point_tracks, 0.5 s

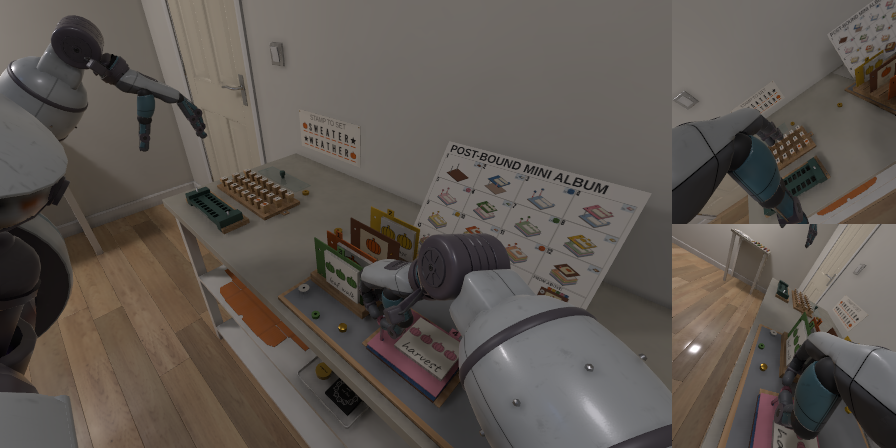R 83 179 614, 0 81 58, -47 -51 72, 3, tips 23 40 134, 27 71 136, 9 56 79. L -415 -220 842, 3 83 55, -76 38 -53, 119, tips 21 14 152, 30 -130 154, 6 -130 154. Base. Camera 1353, -3 -83 -55
0: (385.2, 272.3, 0.544)
1: (383.3, 323.7, 0.606)
2: (376.3, 314.8, 0.622)
3: (0.023, 0.040, 0.134)
4: (0.027, 0.071, 0.136)
5: (0.009, 0.056, 0.079)
10: (157.2, 86.8, 0.775)
11: (143.5, 143.5, 0.805)
12: (199.2, 130.5, 0.878)
13: (0.021, 0.014, 0.152)
14: (0.030, -0.130, 0.154)
15: (0.006, -0.130, 0.154)
base: (0.000, 0.000, 0.000)

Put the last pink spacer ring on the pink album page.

0: (385.0, 273.6, 0.546)
1: (382.7, 324.1, 0.609)
2: (376.6, 316.4, 0.623)
3: (0.025, 0.052, 0.128)
4: (0.029, 0.060, 0.131)
10: (157.2, 87.0, 0.776)
11: (143.5, 143.6, 0.805)
12: (199.2, 130.6, 0.879)
